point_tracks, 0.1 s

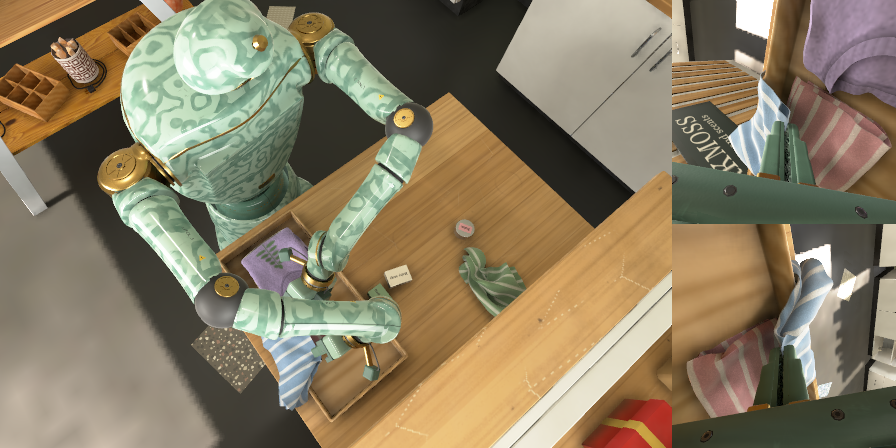R -38 281 880, -59 49 64, -62 23 -75, 2. L -89 210 907, -37 75 55, 63 -24 74, 2. Base. Camera 1011, -1 -34 -94
0: (351.0, 332.3, 0.803)
1: (321.2, 346.8, 0.889)
2: (314.7, 351.5, 0.872)
10: (313.7, 279.4, 0.841)
11: (299.5, 312.5, 0.915)
12: (292.7, 316.5, 0.899)
base: (0.000, 0.000, 0.000)

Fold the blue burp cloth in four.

0: (353.1, 329.8, 0.806)
1: (323.9, 344.4, 0.892)
2: (317.7, 348.8, 0.877)
10: (316.0, 277.6, 0.845)
11: (301.8, 310.4, 0.920)
12: (295.5, 314.1, 0.904)
